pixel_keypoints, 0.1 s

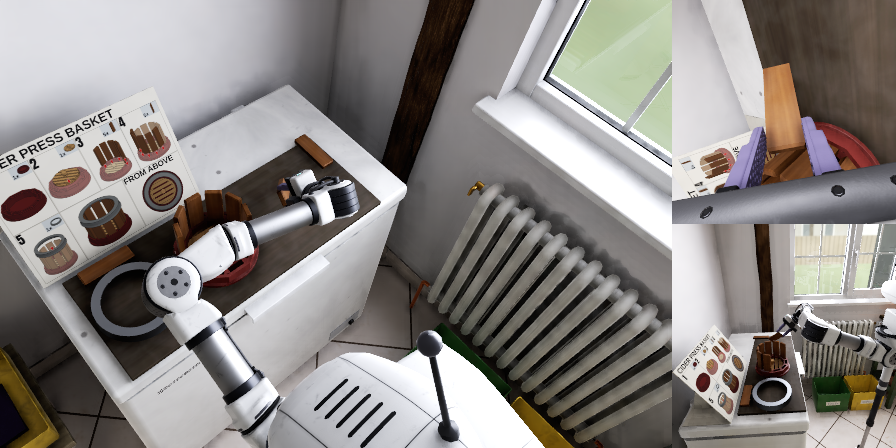R -112 -64 1272, -54 -7 84, 38 87 32, 37. Base. Camera 1167, 11 -57 -82

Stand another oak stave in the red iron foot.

R462480459437465470438496458 B500500500
